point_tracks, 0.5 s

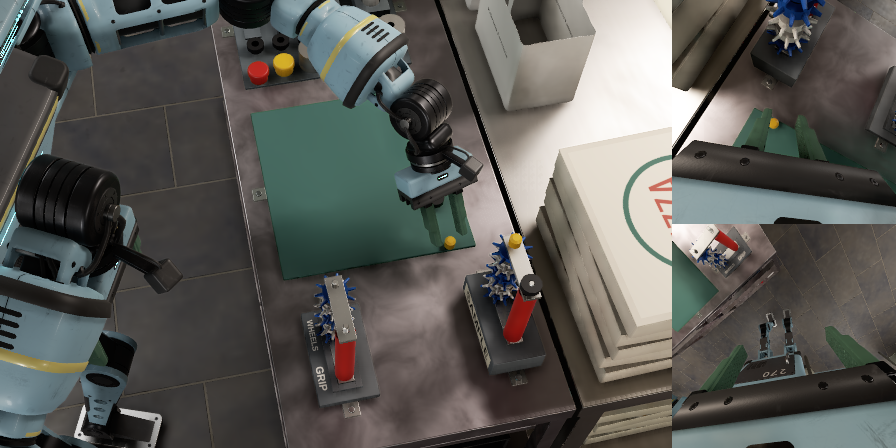R -235 86 1034, 0 51 86, -21 84 -50, 110. L 172 12 1489, 24 84 48, -88 40 -26, 34. Base. Camera 1334, 0 -52 -86
0: (89.4, 248.4, 0.931)
1: (132.8, 251.7, 1.067)
2: (93.2, 359.4, 1.002)
10: (431.8, 162.5, 1.431)
11: (432.1, 238.1, 1.482)
12: (462.0, 223.8, 1.496)
base: (0.000, 0.000, 0.000)

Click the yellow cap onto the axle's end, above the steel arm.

0: (89.2, 248.5, 0.931)
1: (132.6, 251.7, 1.067)
2: (93.0, 359.5, 1.001)
10: (435.7, 162.6, 1.447)
11: (437.2, 237.3, 1.498)
12: (466.6, 222.6, 1.512)
